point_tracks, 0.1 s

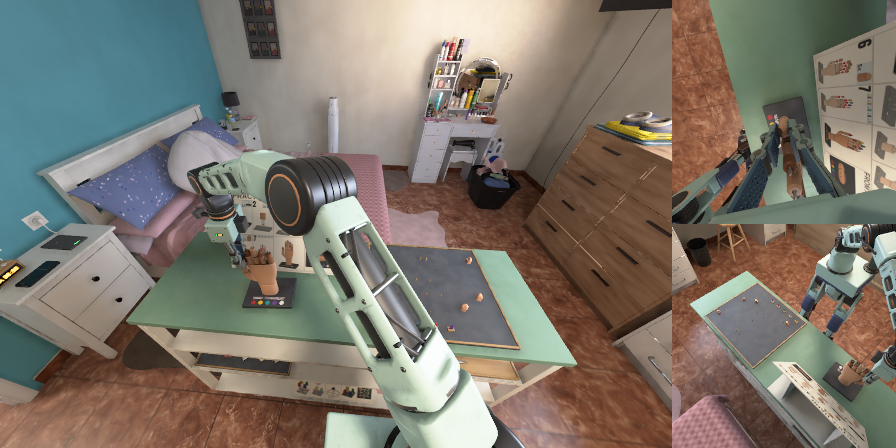R -293 111 708, -1 76 65, 0 -65 76, 17. Base. Camera 1544, 0 -76 -64
0: (228.8, 230.4, 0.630)
1: (238.2, 263.8, 0.694)
2: (241.9, 254.6, 0.722)
base: (0.000, 0.000, 0.000)

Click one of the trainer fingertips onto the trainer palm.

0: (229.6, 231.3, 0.633)
1: (240.0, 262.5, 0.703)
2: (242.1, 257.5, 0.718)
